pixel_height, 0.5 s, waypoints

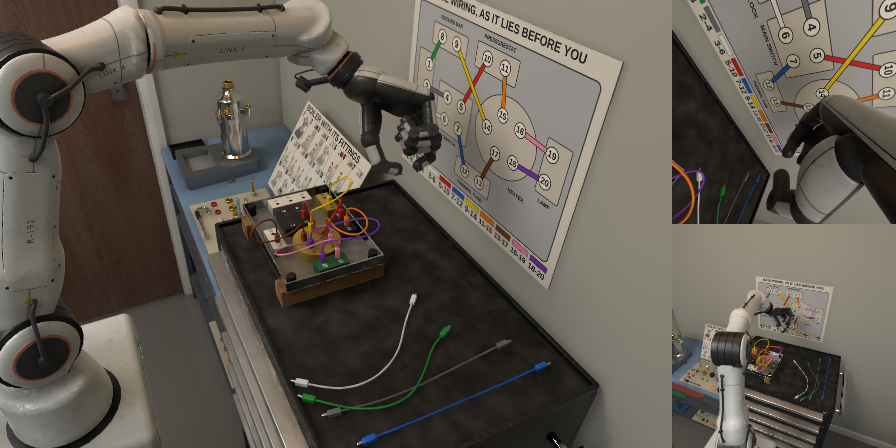R 129 492 795, 24 80 -55, 92 0 40, 8, tips 24 46 154, 25 88 157, 9 62 105, -14 57 94, -31 55 85. Base. Camera 740, 0 60 80, 100 0 0

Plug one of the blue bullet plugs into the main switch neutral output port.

R468218230543560504500t500501500i500500500m500500499r500500500l500500500 B500500500
